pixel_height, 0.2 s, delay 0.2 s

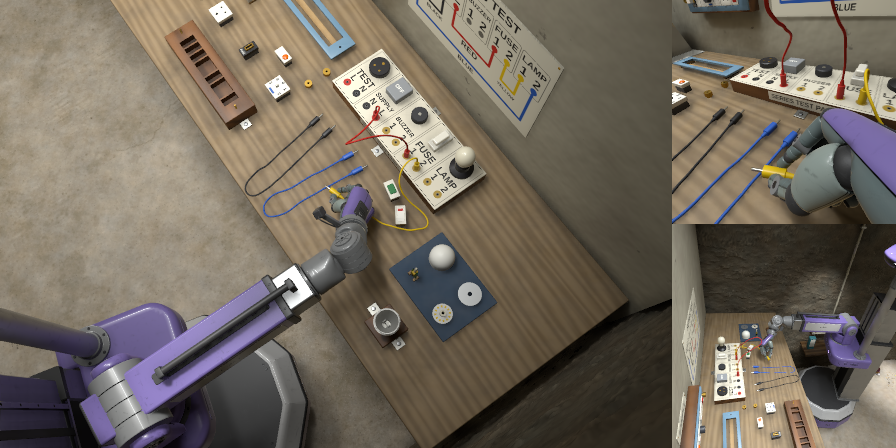R -75 1341 474, -52 76 40, 67 6 74, 0, tips 16 42 121, 16 64 123, 6 35 79, -8 29 66, -17 31 57. Base. Camera 1391, -5 96 29, 100 6 0

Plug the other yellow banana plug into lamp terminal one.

R352214087494492492501t501511495i502488497m500499494r500501497l501500500 B500500500
